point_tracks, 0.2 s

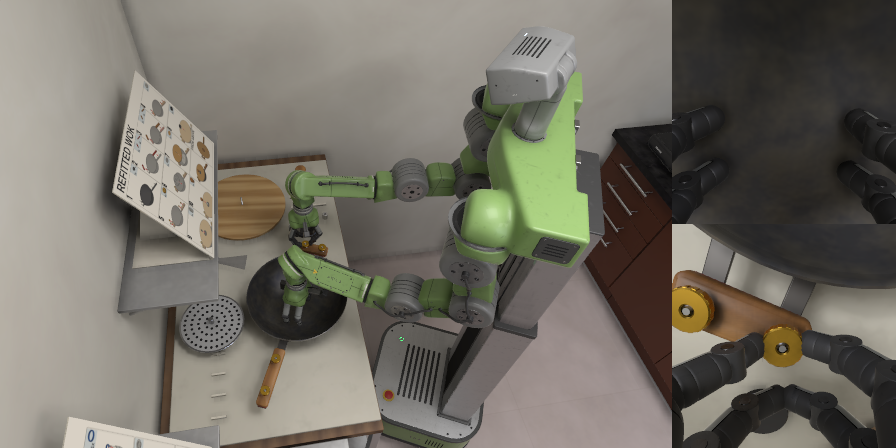R -103 48 1535, -2 63 77, -98 13 -14, 16, tips 18 -17 146, 18 16 146, -18 5 145, -18 -5 145. L -117 260 1453, -3 63 78, -26 75 -61, 70, tips 18 43 147, 18 -43 146, -18 -43 147, -18 43 147. Base. Camera 1327, 2 -63 -78
0: (302.3, 213.9, 1.442)
1: (309.0, 237.0, 1.538)
2: (297.9, 238.5, 1.533)
3: (0.018, -0.017, 0.146)
4: (0.018, 0.016, 0.146)
5: (-0.018, 0.005, 0.145)
6: (-0.018, -0.005, 0.145)
10: (295.9, 287.2, 1.360)
11: (292.5, 320.2, 1.425)
12: (301.6, 295.1, 1.481)
13: (0.018, 0.043, 0.147)
14: (0.018, -0.043, 0.146)
15: (-0.018, -0.043, 0.147)
16: (-0.018, 0.043, 0.147)
base: (0.000, 0.000, 0.000)

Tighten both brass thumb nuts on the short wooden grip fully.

0: (302.8, 213.8, 1.443)
1: (307.2, 237.5, 1.537)
2: (300.5, 237.7, 1.536)
3: (0.019, 0.009, 0.132)
4: (0.018, -0.022, 0.124)
5: (-0.018, -0.027, 0.123)
6: (-0.018, 0.027, 0.123)
10: (296.5, 289.7, 1.369)
11: (293.6, 322.3, 1.435)
12: (302.4, 297.8, 1.490)
14: (0.018, -0.042, 0.148)
15: (-0.018, -0.042, 0.147)
16: (-0.018, 0.039, 0.147)
